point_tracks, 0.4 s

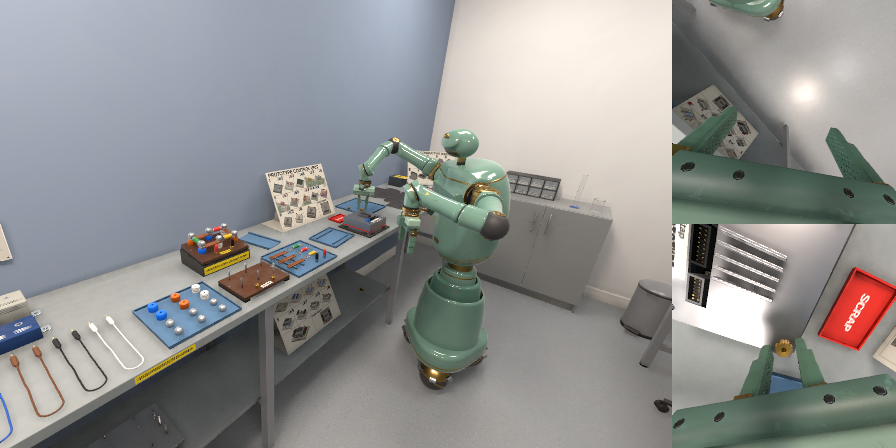R 145 -94 1746, -8 93 37, -100 -9 2, 28. L 272 77 1230, -7 93 37, 8 37 -92, 110. Base. Camera 627, 7 -93 -37
0: (363.5, 185.2, 1.702)
1: (365.4, 206.6, 1.745)
2: (356.7, 205.8, 1.746)
10: (409.4, 213.9, 1.185)
11: (409.5, 250.1, 1.169)
12: (400.1, 235.8, 1.290)
base: (0.000, 0.000, 0.000)

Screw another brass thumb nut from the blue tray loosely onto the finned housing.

0: (363.7, 181.9, 1.713)
1: (365.9, 203.0, 1.760)
2: (356.6, 202.6, 1.753)
10: (409.4, 213.8, 1.186)
11: (409.5, 250.1, 1.170)
12: (400.1, 235.8, 1.290)
